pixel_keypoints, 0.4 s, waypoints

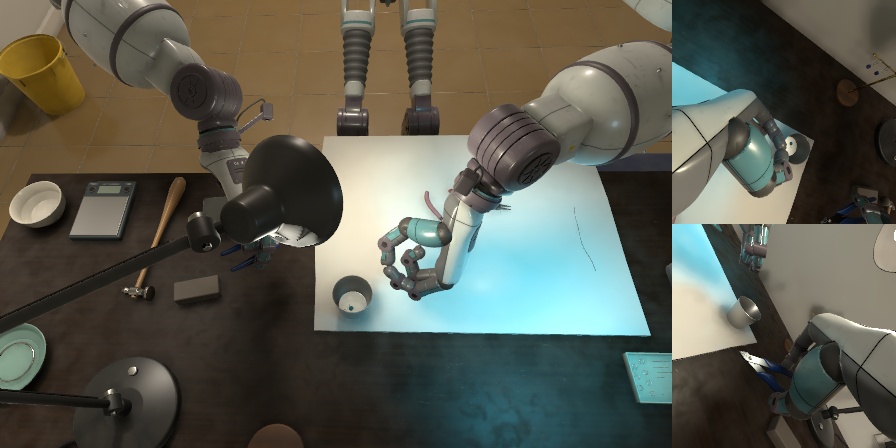R -140 41 727, -12 80 59, 53 56 -64, 26, tips 23 25 153, 22 87 154, 9 56 79. L 74 63 674, -81 20 55, -38 -89 -23, 0, tips 24 -49 133, 27 -69 135, 9 -55 89. Camera 741, -5 -50 -87

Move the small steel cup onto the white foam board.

R413438532409519522416534536t501509499i501490498m500500500 L622522522548552515554570507t500500500i500501499m500500500
